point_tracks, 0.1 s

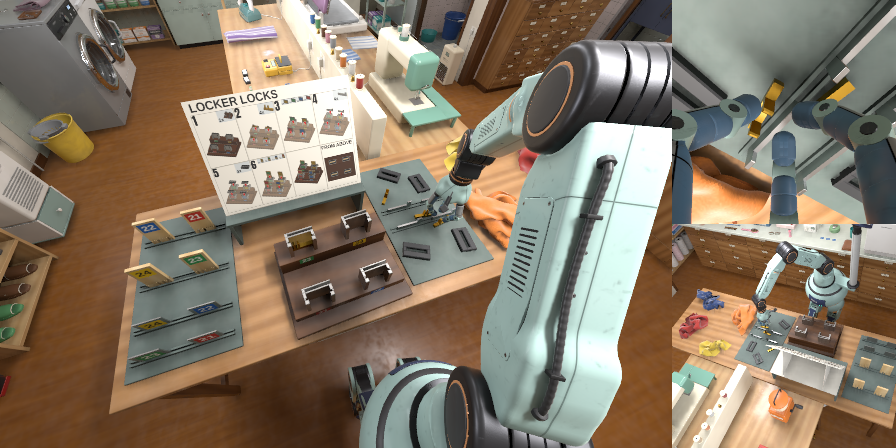R 328 -37 788, -1 56 83, -46 -74 50, 22, tips 0 -27 147, 13 8 147, -13 8 147. Base. Camera 715, 0 -56 -83
0: (454.5, 185.2, 0.689)
1: (443.7, 216.2, 0.778)
2: (434.8, 206.6, 0.799)
3: (0.000, -0.027, 0.147)
4: (0.013, 0.008, 0.147)
5: (-0.013, 0.008, 0.147)
base: (0.000, 0.000, 0.000)

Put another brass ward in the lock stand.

0: (456.3, 184.6, 0.695)
1: (445.6, 215.2, 0.784)
2: (436.7, 205.8, 0.805)
3: (0.000, -0.027, 0.148)
4: (0.014, 0.008, 0.147)
5: (-0.014, 0.008, 0.147)
